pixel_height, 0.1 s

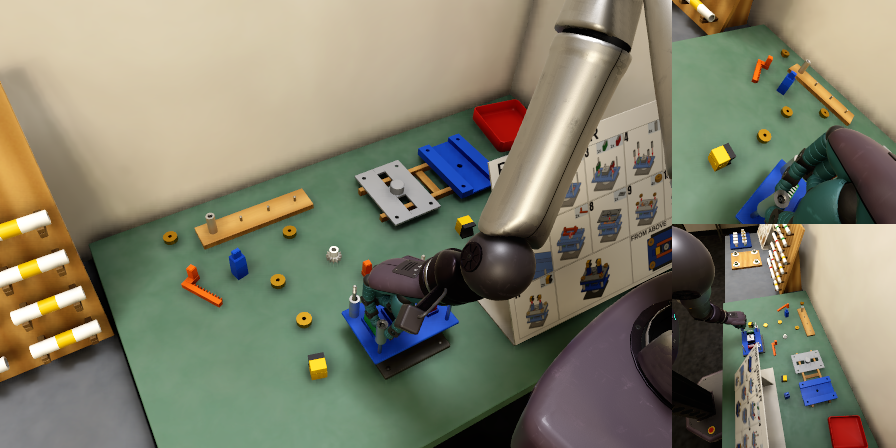R 66 688 449, -8 99 -7, -69 0 73, 3, tips 15 35 124, 16 61 125, 6 45 62, -10 43 56, -22 42 50. Camera 807, 0 73 68, 100 0 0

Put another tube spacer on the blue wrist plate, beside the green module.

R382336090500500500497t500508498i501493498m500500500r500499500l501500500
